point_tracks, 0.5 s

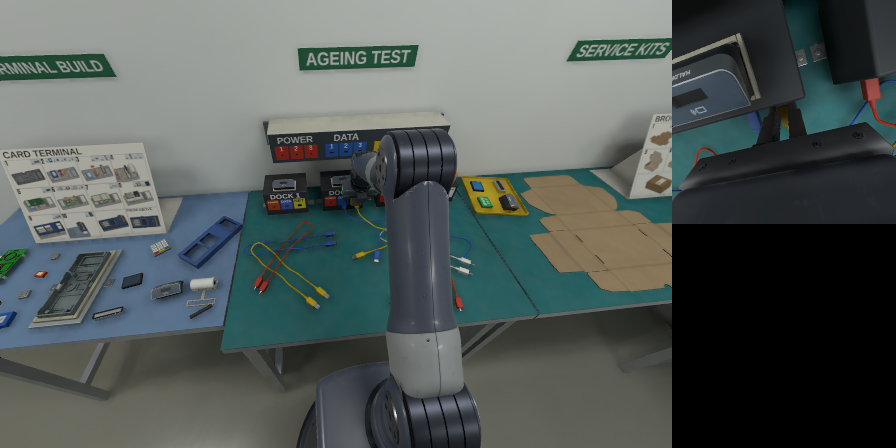R 72 -78 901, -4 38 93, 99 -8 7, 13. Base. Head -6 47. Camera 654, 0 -68 -73
0: (359.8, 183.3, 0.790)
1: (350.8, 201.3, 0.900)
2: (360.1, 200.6, 0.902)
base: (0.000, 0.000, 0.000)
head: (-0.104, 0.821)

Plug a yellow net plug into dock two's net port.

0: (359.9, 183.6, 0.789)
1: (348.8, 201.3, 0.900)
2: (362.3, 200.3, 0.903)
